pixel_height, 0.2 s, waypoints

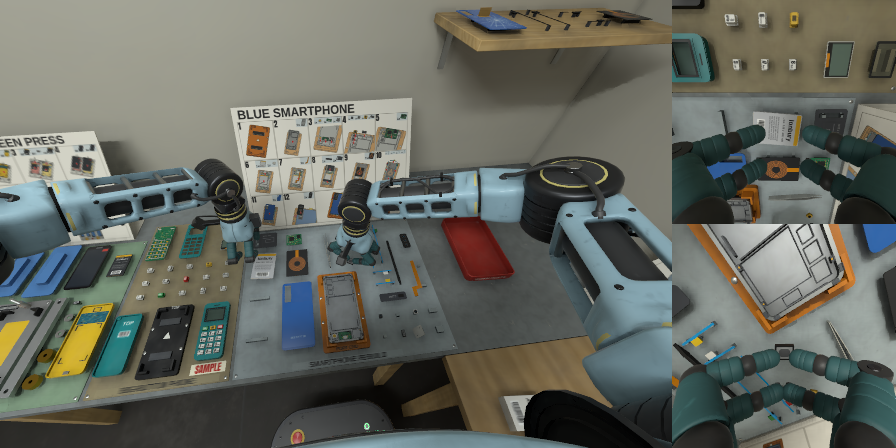R 48 570 362, 2 100 6, -91 0 41, 7, tips 19 -11 109, 19 12 109, -19 5 108, -19 -7 108. L -216 527 356, 0 100 0, -11 0 99, 31, tips 19 23 109, 19 -24 109, -19 -24 109, -19 24 109. Base. Head -8 50. Camera 602, 0 77 64, 100 0 0

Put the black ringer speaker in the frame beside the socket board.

R356272032499531500493t500502499i500497499m500498498r500502498 L249248075500500500499t500500500i500500500m500500500r500500500 B500500500
